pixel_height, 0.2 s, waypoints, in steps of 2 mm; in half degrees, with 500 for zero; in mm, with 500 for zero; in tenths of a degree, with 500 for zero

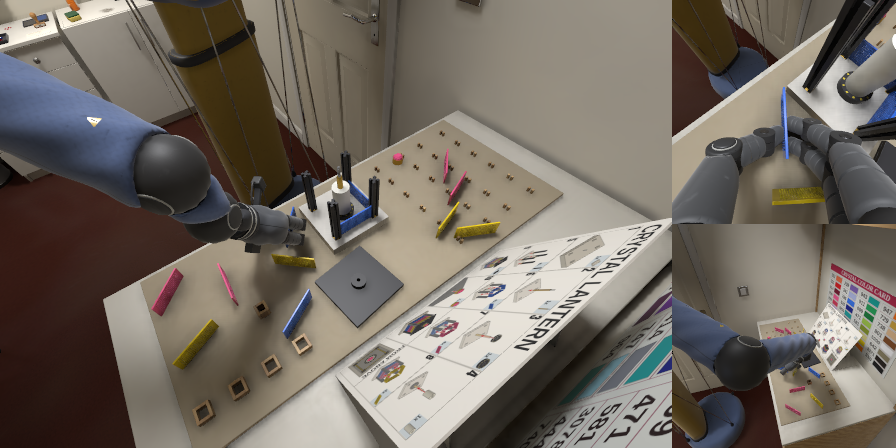R -150 554 412, 18 84 51, 97 -7 -23, 0, tips 0 -9 176, 15 10 177, -15 11 178. Base. Camera 1472, -6 79 61, 100 7 0

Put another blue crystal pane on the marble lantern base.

R285229461500500500500t500521489i500482492m500481491 B500500500
